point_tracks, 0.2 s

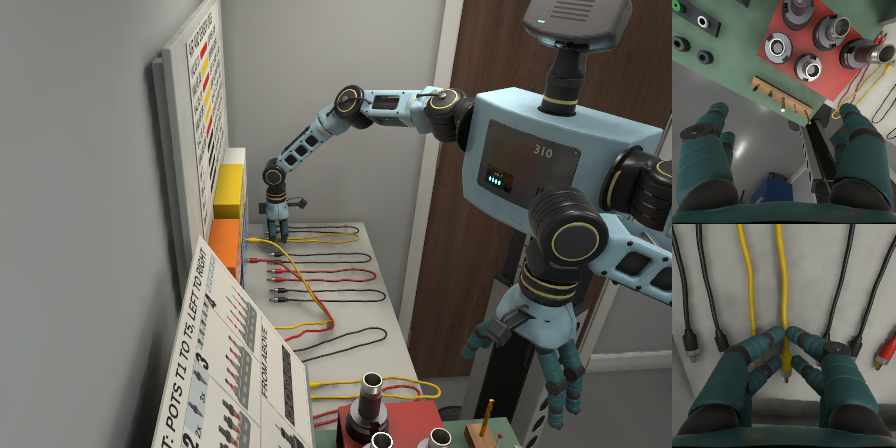R -180 43 1549, -3 87 50, 23 49 -84, 0, tips 19 -6 133, 19 10 133, -19 15 131, -19 -10 131. L 232 193 639, -5 87 50, -60 -42 68, 112, tips 19 66 131, 19 -66 131, -19 -66 131, -19 66 131. Base. Camera 1646, 5 -87 -49
0: (275.5, 202.5, 1.489)
1: (276.4, 235.2, 1.557)
2: (277.3, 238.6, 1.540)
3: (0.019, -0.006, 0.133)
4: (0.019, 0.010, 0.133)
5: (-0.019, 0.015, 0.131)
6: (-0.019, -0.010, 0.131)
10: (540.9, 299.9, 0.579)
11: (476.2, 344.1, 0.683)
12: (564.0, 409.5, 0.594)
13: (0.019, 0.066, 0.131)
14: (0.019, -0.066, 0.131)
15: (-0.019, -0.066, 0.131)
16: (-0.019, 0.066, 0.131)
base: (0.000, 0.000, 0.000)

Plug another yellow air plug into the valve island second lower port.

0: (275.6, 202.6, 1.489)
1: (276.5, 235.3, 1.557)
2: (277.3, 238.7, 1.541)
3: (0.019, 0.010, 0.124)
4: (0.019, -0.014, 0.120)
5: (-0.019, -0.007, 0.121)
6: (-0.019, 0.011, 0.121)
10: (540.6, 299.7, 0.580)
11: (476.0, 343.9, 0.684)
12: (563.7, 409.2, 0.594)
